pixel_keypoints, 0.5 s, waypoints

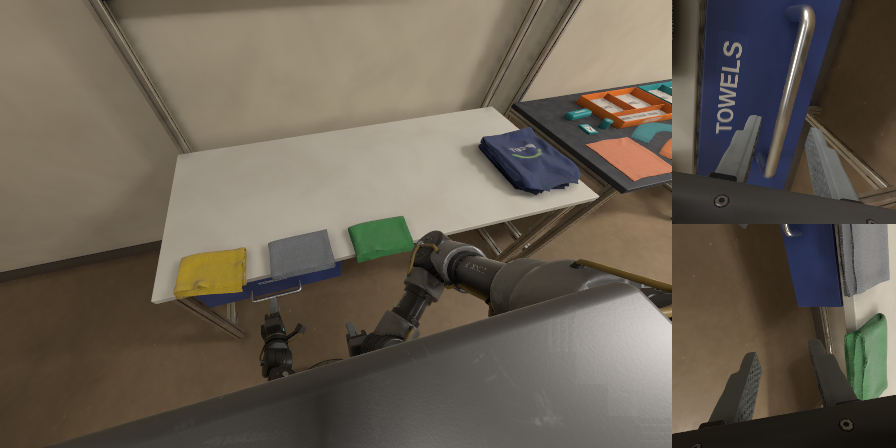R 43 301 656, -17 -13 98, -17 -97 -16, 44. L -218 294 869, -23 -51 83, 9 83 54, 41. Base. Head -14 54. Camera 1603, 0 -58 -81

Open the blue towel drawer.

R527710501516679501513648501 L434656527436621523432605524 B500500500 E496499
